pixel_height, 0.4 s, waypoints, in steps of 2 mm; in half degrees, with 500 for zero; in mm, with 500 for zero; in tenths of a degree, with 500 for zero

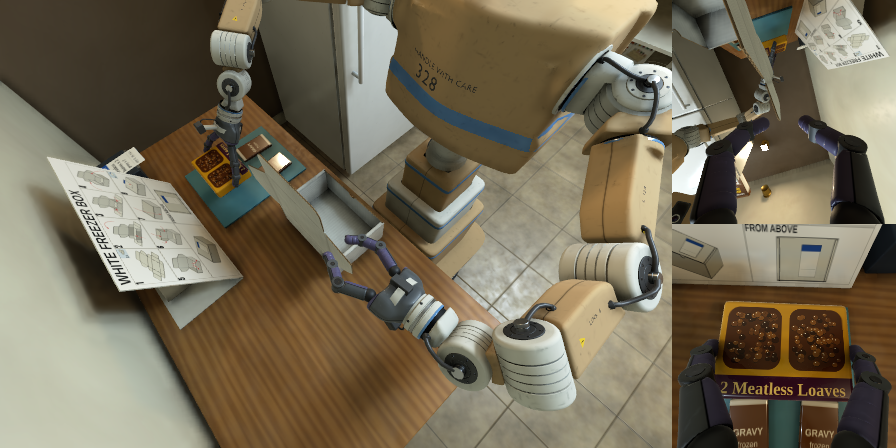R -381 663 534, -43 82 -38, -66 0 75, 126, tips 0 -80 142, 0 81 142. L -29 470 190, -72 12 69, -69 -26 -68, 34, tips 0 25 146, 0 -25 146. Base. Camera 1574, -7 89 45, 100 8 0

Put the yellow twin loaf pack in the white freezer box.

R250145474500500500500t500529508i500455509 L341249552500500500501t500500500i500500500 B500500500
